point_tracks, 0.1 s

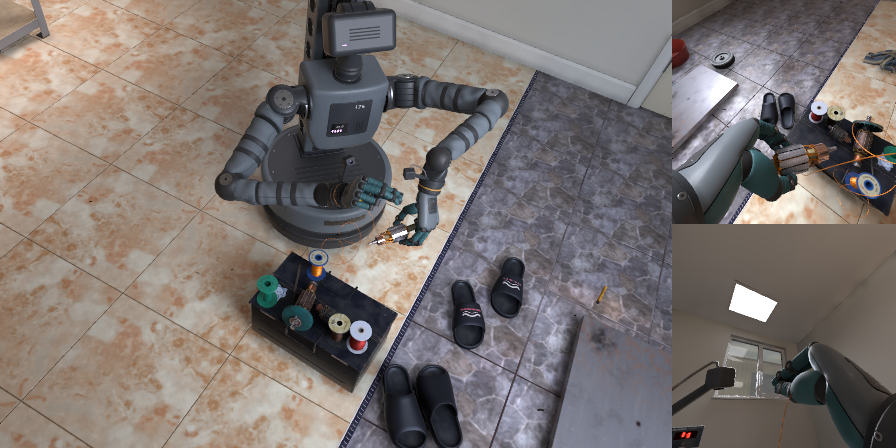R 137 -59 1305, 90 33 -28, -17 -33 -93, 0, tips 16 44 125, 25 49 125, 7 47 126, -10 43 56, -22 42 51. L 172 21 1510, -57 45 69, -39 -89 25, 34, tips 13 -22 124, 24 -72 125, 6 -70 125, -10 -43 56, -22 -42 51. Camera 1595, 11 -62 -78
0: (347.2, 181.2, 1.338)
1: (395.2, 199.0, 1.314)
2: (394.6, 195.7, 1.296)
3: (0.016, 0.044, 0.125)
4: (0.025, 0.049, 0.125)
5: (0.007, 0.047, 0.126)
6: (-0.010, 0.043, 0.056)
7: (-0.022, 0.042, 0.051)
10: (431.3, 209.9, 1.427)
11: (395.6, 221.8, 1.516)
12: (404.3, 240.1, 1.503)
13: (0.013, -0.022, 0.124)
14: (0.024, -0.072, 0.125)
15: (0.006, -0.070, 0.125)
16: (-0.010, -0.043, 0.056)
17: (-0.022, -0.042, 0.051)

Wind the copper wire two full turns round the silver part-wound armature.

0: (347.7, 183.3, 1.335)
1: (397.1, 198.5, 1.322)
2: (396.9, 196.1, 1.302)
3: (0.016, 0.057, 0.121)
4: (0.022, 0.042, 0.122)
5: (0.006, 0.042, 0.123)
6: (-0.010, 0.042, 0.056)
7: (-0.022, 0.041, 0.051)
10: (425.8, 205.3, 1.433)
11: (393.5, 216.0, 1.528)
12: (397.9, 229.8, 1.518)
13: (0.017, -0.057, 0.112)
14: (0.021, -0.054, 0.120)
15: (0.006, -0.053, 0.119)
16: (-0.011, -0.043, 0.056)
17: (-0.021, -0.041, 0.052)
